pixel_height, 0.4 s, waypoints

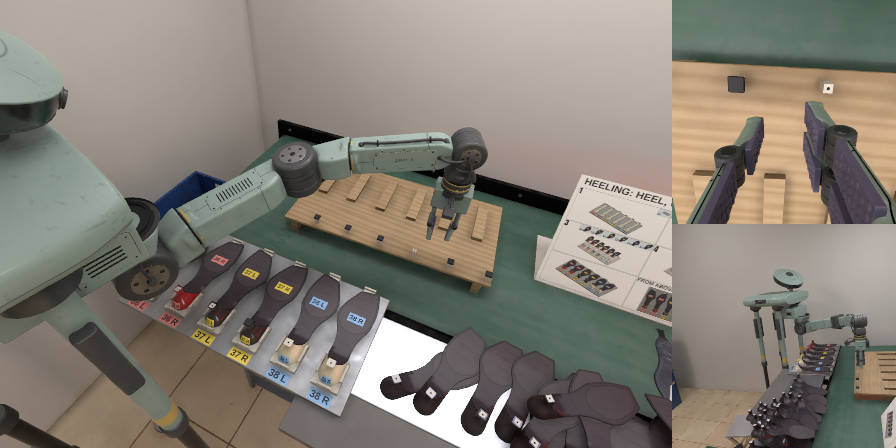R 287 642 629, 0 100 0, -93 0 36, 32. Base. Camera 783, 2 70 71, 100 -3 0

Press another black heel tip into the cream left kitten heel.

R438230142500500500500 B510478474
